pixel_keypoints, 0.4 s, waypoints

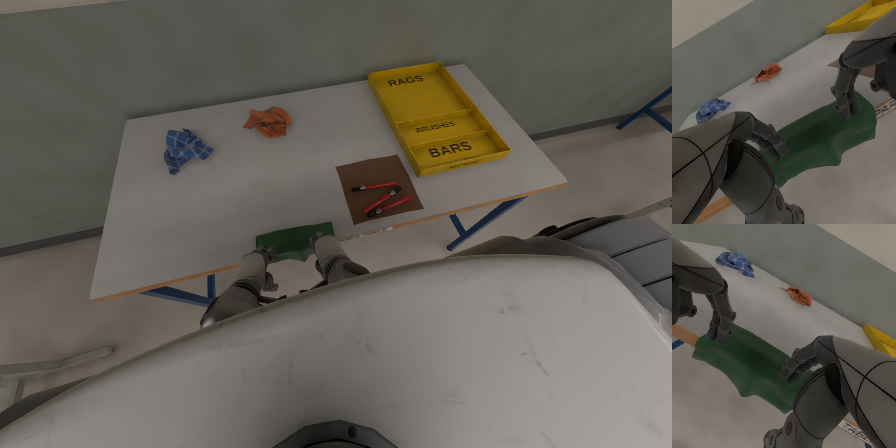R -47 101 631, -16 40 90, -24 -90 35, 66, tips 12 10 134, 26 91 135, 7 92 135, -11 43 71. L -171 130 618, 12 33 94, 24 91 -35, 65, tips 12 -10 134, 25 -91 135, 7 -92 136, -11 -44 71. Base. Camera 1463, 0 -44 -90

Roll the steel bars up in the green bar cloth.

R479481550480534529473491542t500500500i499500500m500500500r500500500 L412502550435550528431506542t500501500i500500500r500500500
